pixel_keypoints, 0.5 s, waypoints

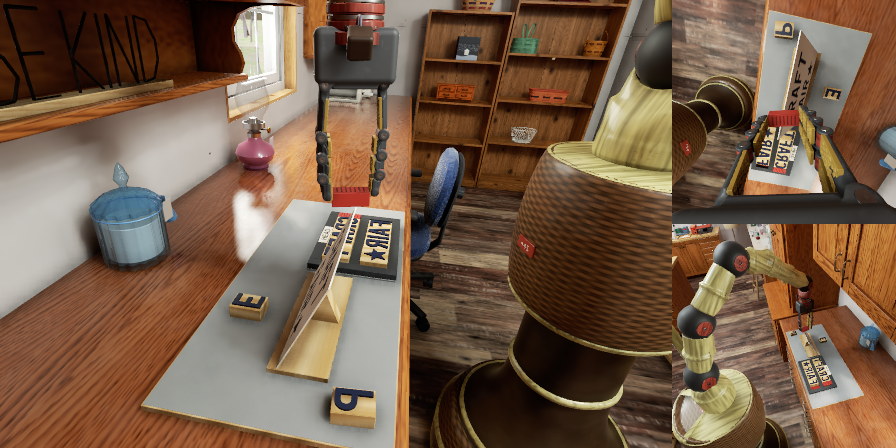R 19 -58 491, -1 89 46, -100 2 -6, 49. Camera 396, 4 -89 -45

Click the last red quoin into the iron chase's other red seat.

R525311747541423717507423730
